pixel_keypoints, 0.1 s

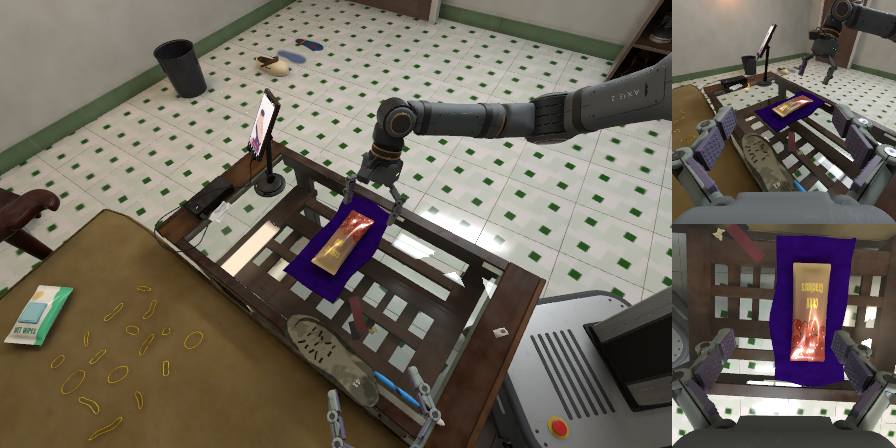R 76 -26 770, -19 81 56, -82 -44 36, 106. L 52 225 469, -23 -75 62, 97 -25 6, 106. Camera 773, -6 -57 -82

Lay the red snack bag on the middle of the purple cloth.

done
